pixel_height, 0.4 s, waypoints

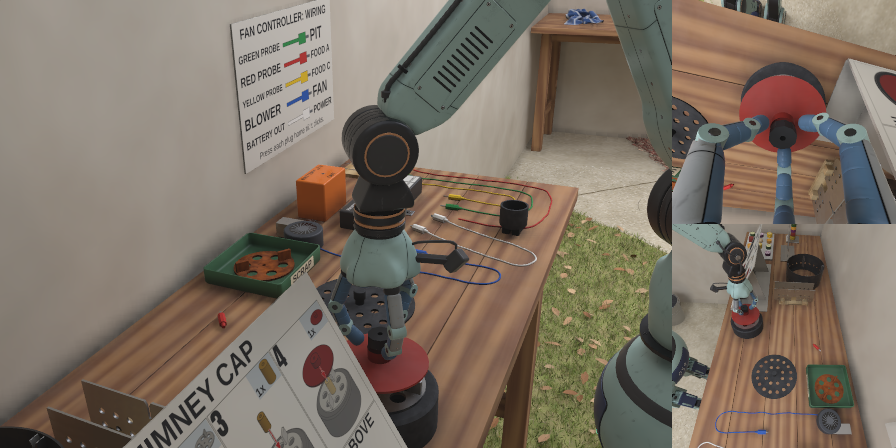R 38 486 704, 0 100 0, -68 0 -73, 40, tips 0 -28 146, 24 14 146, -24 14 147. Base. Camera 618, -2 42 91, 100 4 0

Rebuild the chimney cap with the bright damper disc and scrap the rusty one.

R379335132500436501485t500506500i495497500m507495500
